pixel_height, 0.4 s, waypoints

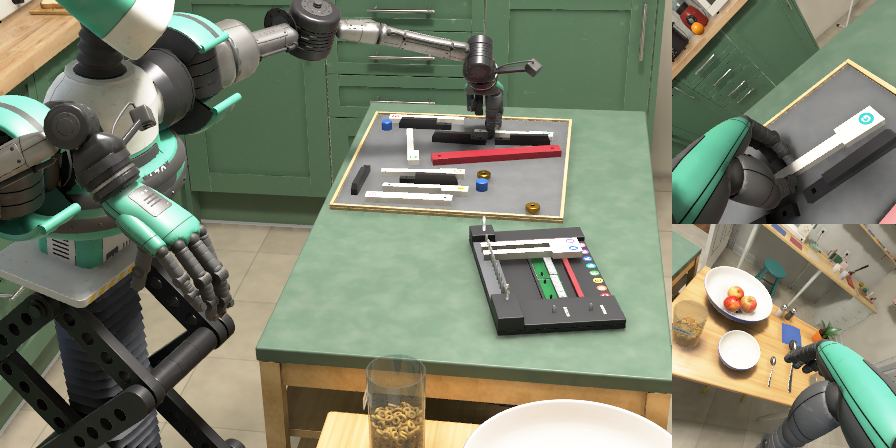R -207 645 1098, 1 100 0, 89 -1 -45, 96, tips 15 -12 123, 21 106 124, 4 106 125, -13 107 122, -28 104 102. L 280 893 2119, 0 100 0, -23 0 -97, 8, tips 15 -36 124, 23 -59 125, 6 -59 125, -10 -40 61, -21 -39 55. Base. Camera 915, -2 46 89, 100 4 0

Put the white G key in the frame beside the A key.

R179290269t500500500 L491118050500500500492t502483494i499508497m500508497r500499497l500499497 B500500500
